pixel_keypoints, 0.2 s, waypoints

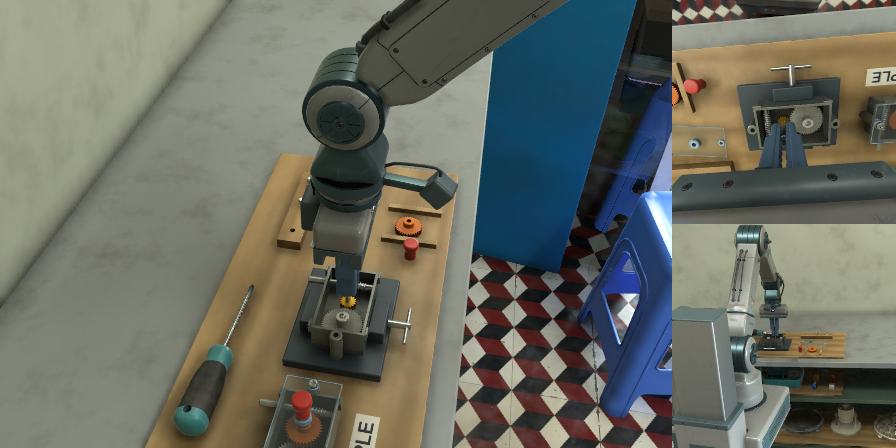R 13 60 752, 1 75 66, -20 65 -73, 5. Camera 1438, -1 -74 -67

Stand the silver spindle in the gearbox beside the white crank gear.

R511453499514565505508600495
